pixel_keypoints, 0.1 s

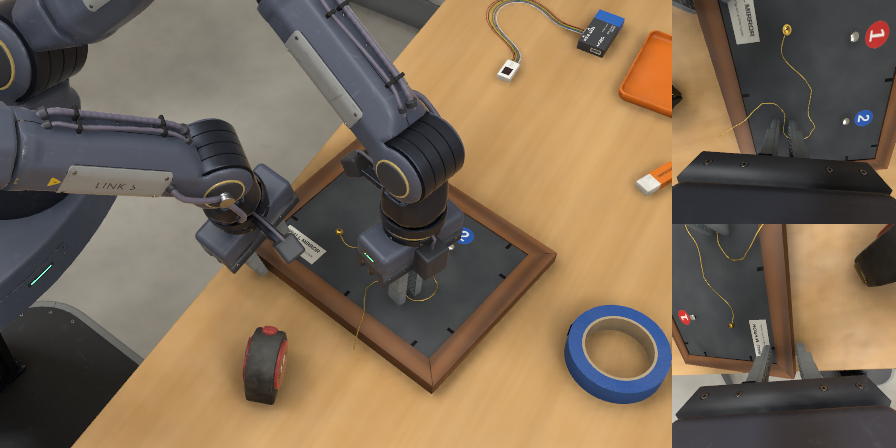R -78 33 1152, 20 41 89, -64 74 -20, 34. L 79 73 1114, 0 61 79, 80 -47 37, 12. Camera 954, 0 -61 -79

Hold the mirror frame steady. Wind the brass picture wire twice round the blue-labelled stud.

R406476501439530498429549504 L574501502574589500561602504
